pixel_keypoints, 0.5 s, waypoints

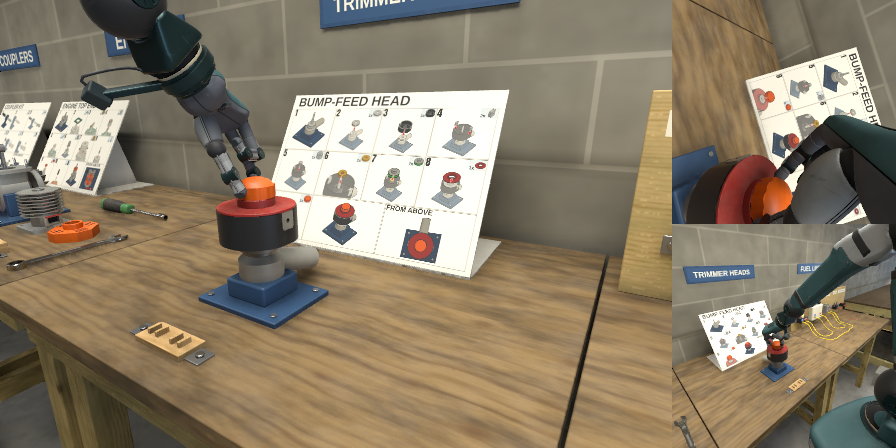R -111 -55 555, 38 91 19, 20 -28 94, 29, tips 14 9 125, 16 63 125, 7 43 69. Base. Camera 263, -2 -96 -29

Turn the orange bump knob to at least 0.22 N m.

R385295497408438513420431482t505534494i505469486m500500497 B500500500
